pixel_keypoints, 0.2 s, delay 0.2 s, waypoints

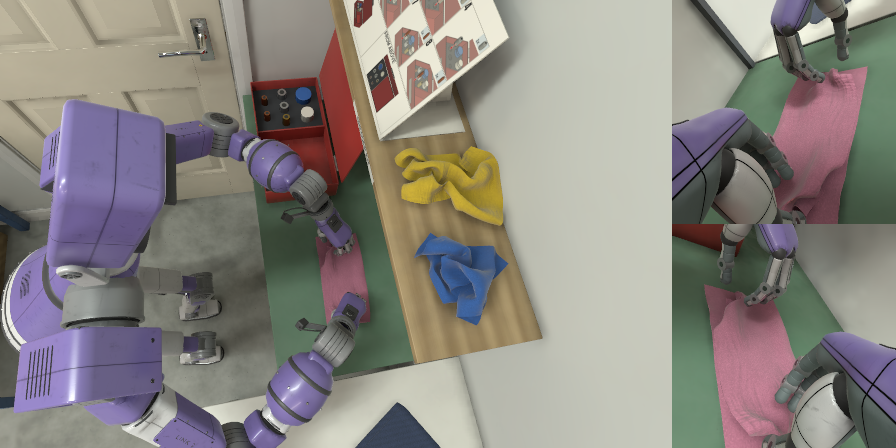R 17 231 1067, -11 35 93, 53 -77 35, 31, tips 15 24 124, 21 70 125, 4 70 125, -12 71 121. L -13 58 1129, -10 35 93, -78 -61 15, 31, tips 15 -23 124, 21 -70 126, 4 -70 125, -13 -70 122. Base. Camera 1113, 11 -35 -93

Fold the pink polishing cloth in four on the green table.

R512619479501642482509621480t500500500i500500500m500501500r500500500 L497502485484514487501534486t500501500i500500500m500500500r500500500 B500500500
